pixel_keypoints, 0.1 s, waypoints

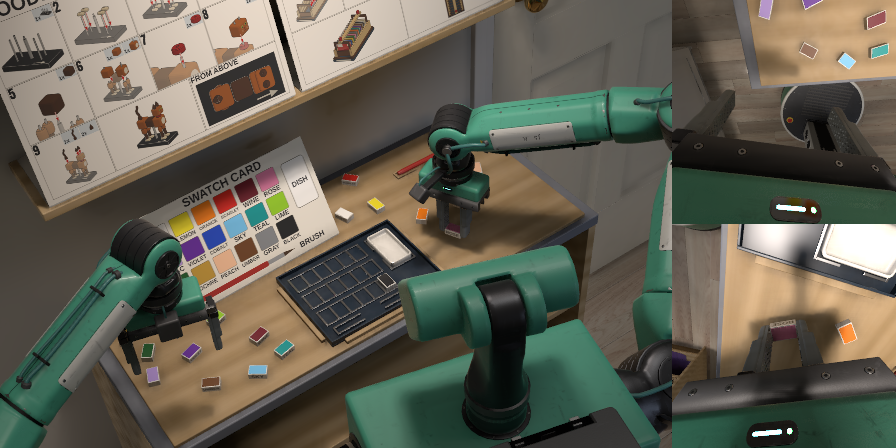R 206 3 1810, 9 72 69, -85 -30 43, 29. L -231 186 1510, 8 72 69, 95 -28 17, 110. Base. Camera 1331, -8 -71 -70

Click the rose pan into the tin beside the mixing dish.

R586429499596512500578500499 L325607500385670500298709500 B500500500
